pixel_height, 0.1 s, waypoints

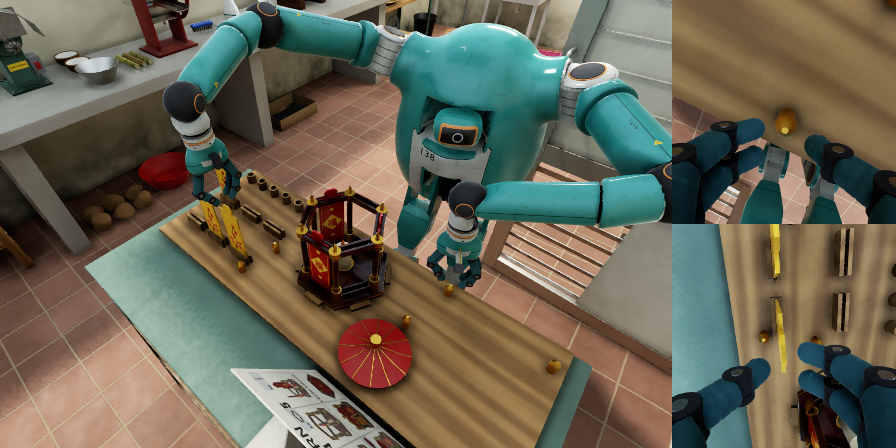R -272 542 651, 4 100 6, 65 -7 75, 20, tips 0 -19 145, 12 18 147, -12 18 147. L 253 697 528, 7 100 -1, -95 7 29, 29, tips 0 24 145, 12 -22 146, -12 -22 147. Base. Camera 776, -2 70 71, 100 2 0

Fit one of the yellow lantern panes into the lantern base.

R224201212500499500491t500504500i500495499m500495500 L451277079500500500501t500499500i500500500m500500500 B499500500
